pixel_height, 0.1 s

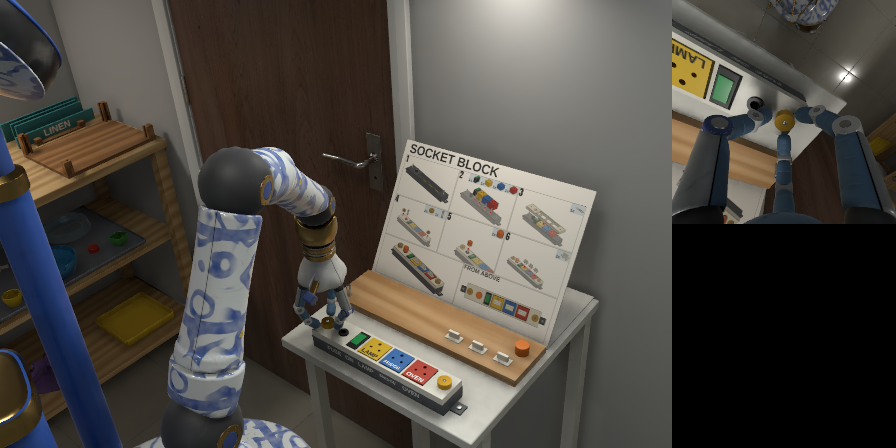R -100 876 1087, 0 100 0, -74 0 67, 33, tips 0 -24 146, 21 12 146, -21 13 147. Base. Camera 934, -5 52 85, 100 10 0

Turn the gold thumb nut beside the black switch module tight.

R326317058500443500501t500501500i500500500m500500500 B500500500
